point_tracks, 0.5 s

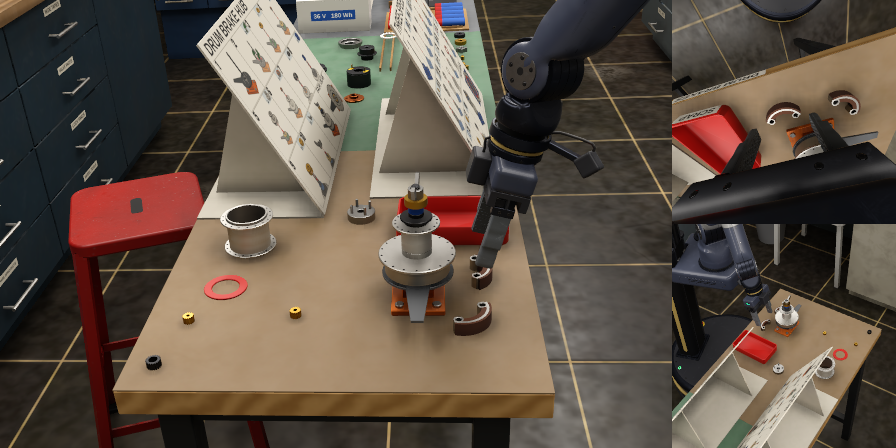R 182 19 1014, -20 85 49, -9 49 -87, 72. Camera 573, -7 -87 -48
0: (512.7, 152.0, 0.955)
1: (480.6, 220.7, 1.054)
2: (485.7, 258.5, 0.974)

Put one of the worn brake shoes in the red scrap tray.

0: (512.0, 162.3, 0.961)
1: (480.1, 229.6, 1.060)
2: (485.1, 267.9, 0.981)
